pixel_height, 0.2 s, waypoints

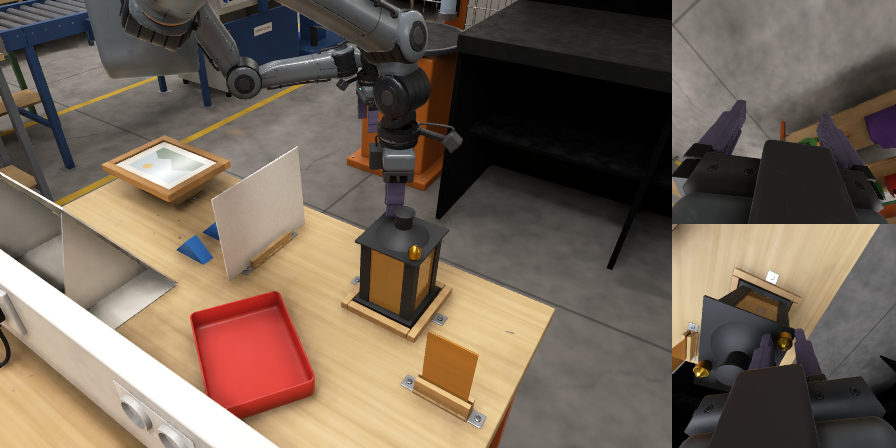R 100 509 752, 1 100 0, 2 0 100, 29. L 93 681 1463, 0 100 0, 25 0 -97, 94. Base. Camera 684, 0 59 81, 100 1 0

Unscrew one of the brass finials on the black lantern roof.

R393203174500555500500 L366120002 B500500500
